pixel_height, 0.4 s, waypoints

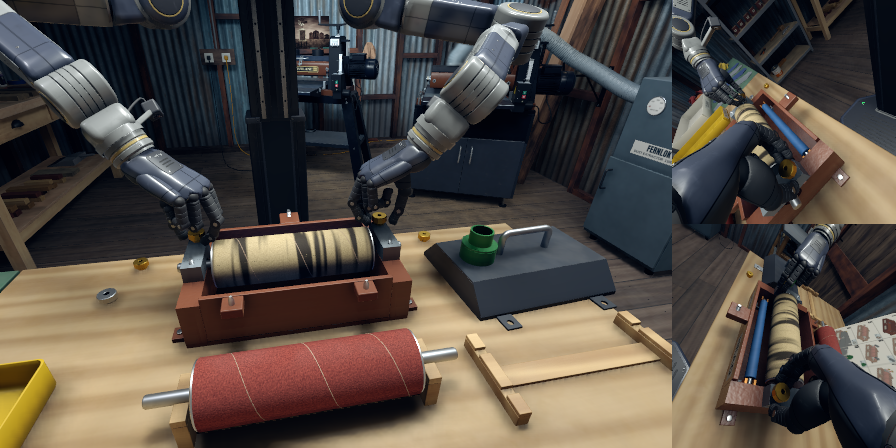R -222 281 479, -1 100 1, 99 1 -17, 27, tips 15 25 125, 24 68 126, 6 67 125, -10 41 66, -21 39 60. L 75 279 533, 0 100 0, 100 0 -7, 29, tips 15 -25 125, 24 -68 126, 7 -69 125, -10 -40 62, -21 -40 56. Base. Camera 397, 0 48 88, 100 0 0

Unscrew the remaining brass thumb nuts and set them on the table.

R195232116500536500501t500501500m500501501r500499500l500500500 L379216117500536500501t500500500i500500500m499501500r500500502l500500502 B500500500
